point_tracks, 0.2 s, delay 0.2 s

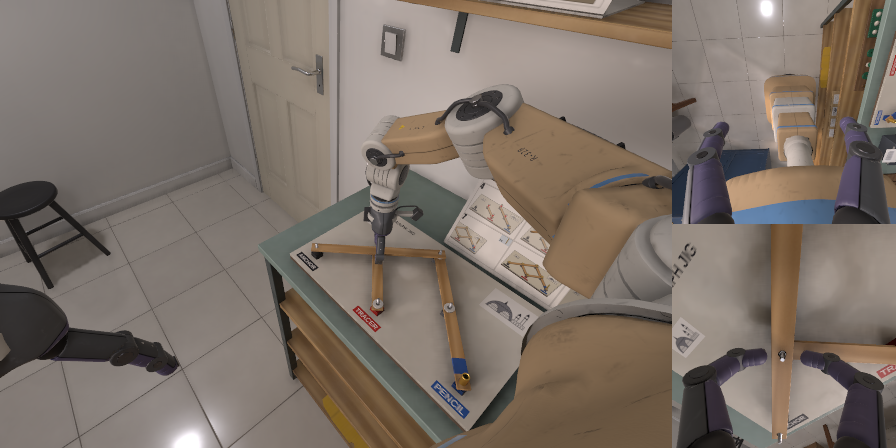R 102 67 809, 0 74 68, -8 67 -74, 34, tips 0 -26 130, 0 25 131. L -210 156 260, 0 75 67, 76 -43 48, 126, tips 0 75 146, 0 -74 147. Base. Head -40 42. Camera 641, 0 -74 -67
0: (381.4, 213.3, 0.728)
1: (376.5, 242.5, 0.829)
2: (376.8, 258.9, 0.789)
3: (0.000, -0.026, 0.130)
4: (0.000, 0.025, 0.131)
10: (-52.3, 345.2, 0.180)
11: (161.7, 362.5, 0.295)
12: (-56.7, 498.9, 0.225)
13: (0.000, 0.075, 0.146)
14: (0.000, -0.074, 0.147)
base: (0.000, 0.000, 0.000)
head: (-0.700, 0.735)

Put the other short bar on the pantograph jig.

0: (383.7, 197.4, 0.696)
1: (378.4, 229.8, 0.797)
2: (378.8, 246.1, 0.757)
3: (0.000, -0.025, 0.130)
10: (-52.2, 345.0, 0.180)
11: (161.7, 362.4, 0.295)
12: (-56.5, 498.7, 0.225)
head: (-0.698, 0.735)
